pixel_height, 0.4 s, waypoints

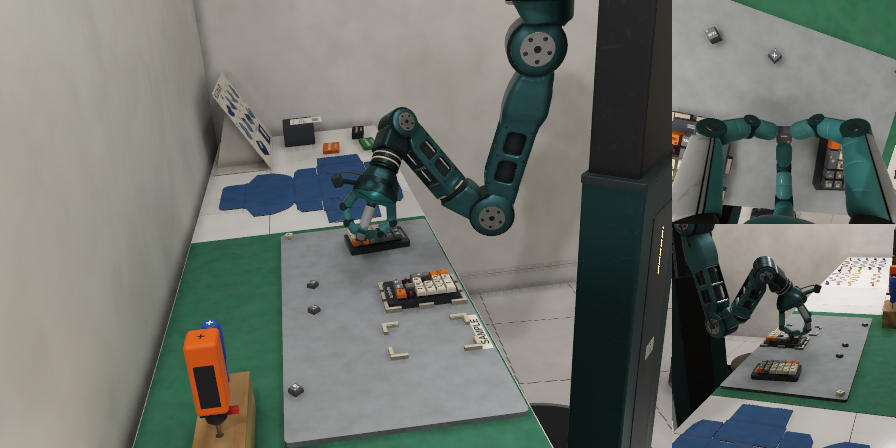R -2 571 1248, -36 93 1, 17 5 98, 17, tips 0 -17 137, 15 9 137, -14 8 136. Base. Camera 663, -4 39 92, 100 9 0

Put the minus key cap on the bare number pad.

R396258072487526460486t500504497i492494494m505496497 B500500500
